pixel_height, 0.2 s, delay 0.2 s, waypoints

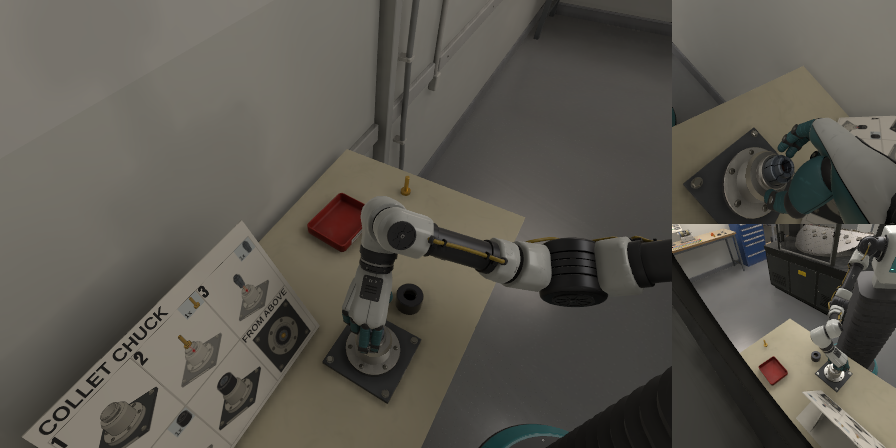R 49 714 344, 0 100 0, -29 0 -96, 50, tips 15 14 125, 23 79 125, 7 79 126, -10 40 66, -21 39 60. Base. Camera 815, -2 76 65, 100 3 0

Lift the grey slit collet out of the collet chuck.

R373329101500500500477t500513500i500488500m500487500r500500500l500500500 B500500500
